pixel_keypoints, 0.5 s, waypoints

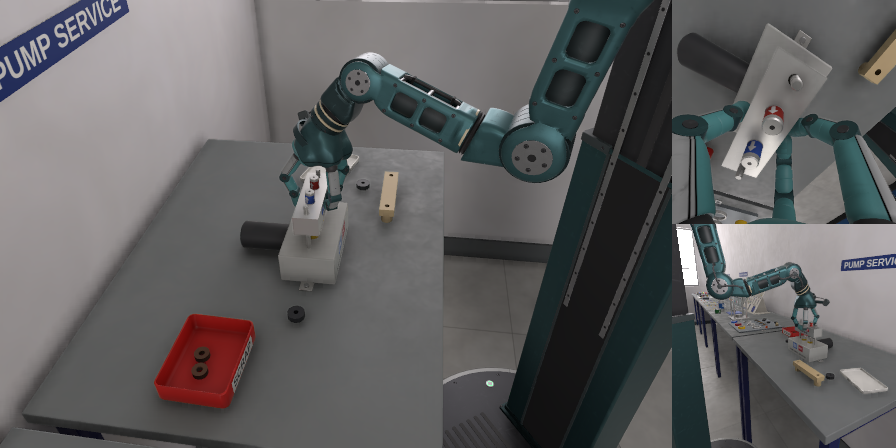R -19 -41 962, 3 79 61, 99 7 -14, 31, tips 0 -49 152, 10 6 145, -10 6 145. Base. Camera 687, -3 -78 -62

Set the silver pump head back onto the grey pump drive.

R487387510479473509500476511t500556473i475486476m525485476 B500500500
